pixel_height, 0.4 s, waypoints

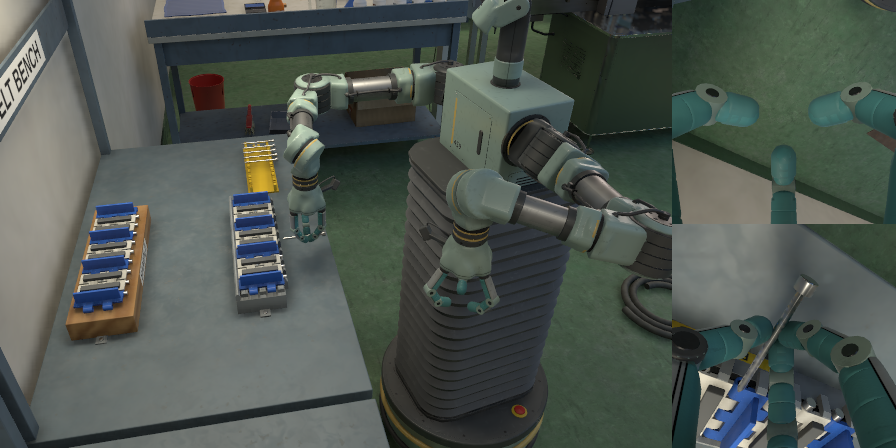R -77 870 1169, 0 100 0, 18 0 -98, 4, tips 0 -18 146, 5 1 147, -7 1 147. L 221 751 802, 0 100 0, 26 0 97, 36, tips 0 26 132, 23 -13 132, -22 -13 132. Base. Camera 942, -1 58 81, 100 1 0

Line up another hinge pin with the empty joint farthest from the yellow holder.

R307242056499500500496t500502499i493498496m508497496 L458301192500500500499t500501500i500500500m500500500 B500500500
